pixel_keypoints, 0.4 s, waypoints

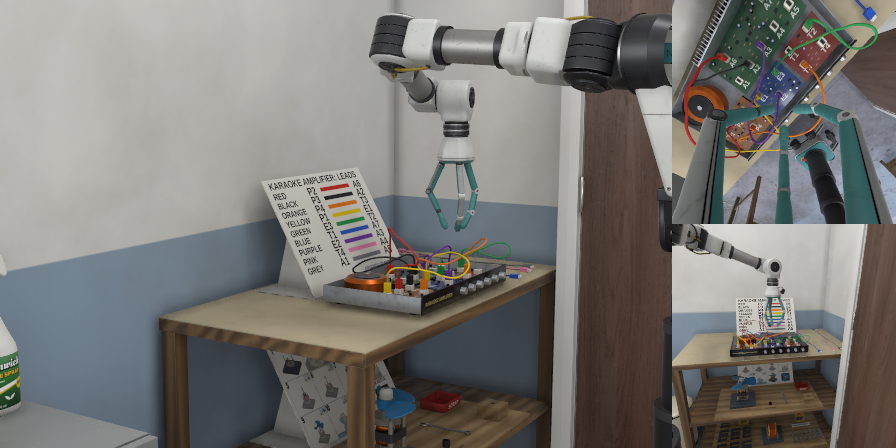R 274 2 2283, 1 99 15, 91 6 -41, 32, tips 0 -22 200, 19 11 199, -20 11 200. Base. Camera 1345, 0 -99 -15

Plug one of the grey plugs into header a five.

R644391487631471480655470494t500500500i500501500m500500500 B500500500
